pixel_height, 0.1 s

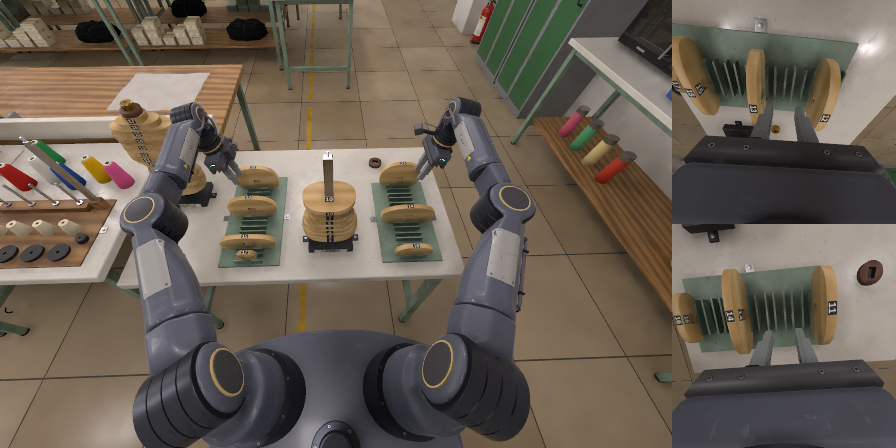R 281 633 639, -26 97 -1, -4 0 100, 31. L -328 635 619, 25 97 1, -3 0 100, 31. Base. Camera 789, 0 83 56, 100 0 0

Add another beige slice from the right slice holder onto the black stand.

R419170156 L236176154 B502500500
